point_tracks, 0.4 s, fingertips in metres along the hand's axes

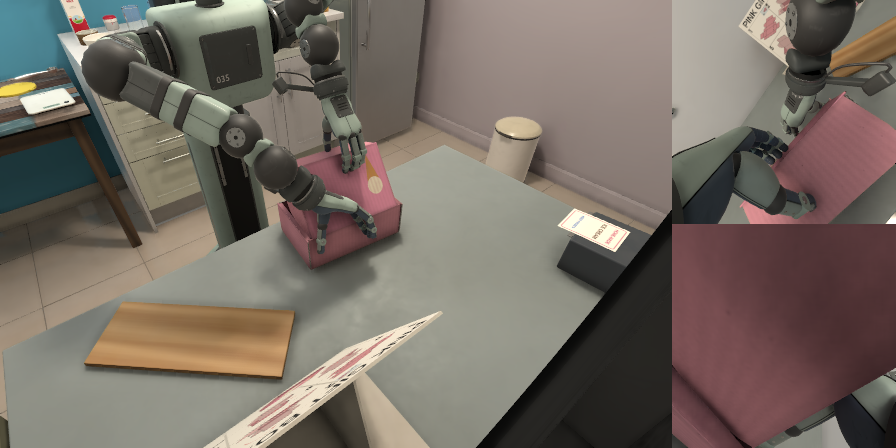R 16 30 728, 19 89 41, 89 -33 32, 81, tips 12 -10 103, 18 89 104, 3 89 106, -11 90 102. L 3 -132 751, -5 67 74, -54 -64 55, 60, tips 13 -3 105, 18 -75 105, 4 -76 105, -11 -76 102. Base. Camera 1379, -3 -76 -65
0: (331.6, 179.9, 0.679)
1: (319.8, 248.0, 0.712)
2: (366.1, 229.9, 0.744)
3 thumb: (0.012, -0.010, 0.103)
4 index: (0.018, 0.089, 0.104)
5 middle: (0.003, 0.089, 0.106)
6 ring: (-0.011, 0.090, 0.102)
10: (340.1, 100.8, 0.662)
11: (326.0, 145.4, 0.773)
12: (347.7, 167.4, 0.729)
13 thumb: (0.013, -0.003, 0.105)
14 index: (0.018, -0.075, 0.105)
15 middle: (0.004, -0.076, 0.105)
16 ring: (-0.011, -0.076, 0.102)
base: (0.000, 0.000, 0.000)

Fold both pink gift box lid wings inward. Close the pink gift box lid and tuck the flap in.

0: (331.6, 179.5, 0.679)
1: (319.8, 247.6, 0.712)
2: (366.1, 229.6, 0.744)
3 thumb: (0.012, -0.011, 0.104)
4 index: (0.018, 0.090, 0.104)
5 middle: (0.003, 0.090, 0.106)
6 ring: (-0.011, 0.089, 0.102)
10: (329.8, 113.8, 0.707)
11: (326.4, 165.2, 0.803)
12: (345.9, 179.0, 0.744)
13 thumb: (0.013, -0.002, 0.105)
14 index: (0.018, -0.076, 0.105)
15 middle: (0.004, -0.075, 0.105)
16 ring: (-0.011, -0.077, 0.102)
